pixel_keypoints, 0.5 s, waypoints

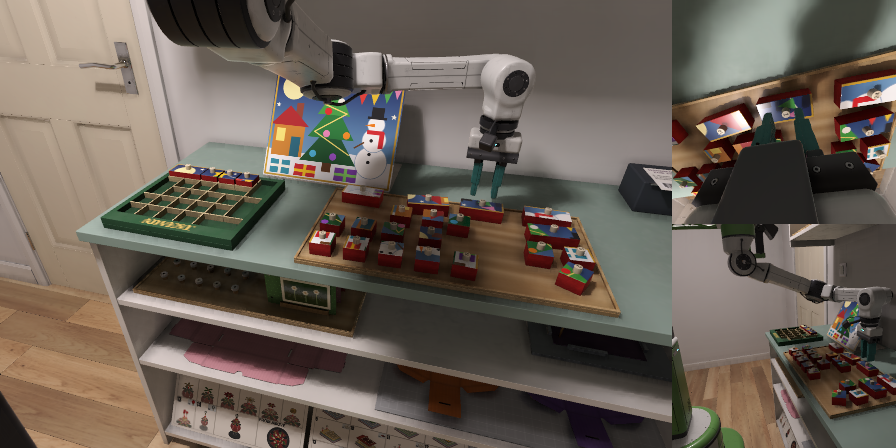R 311 -73 872, -1 85 52, 95 17 -26, 30. Base. Camera 467, 0 -85 -52

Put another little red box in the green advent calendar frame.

R656380510633457509656463510 B500500500
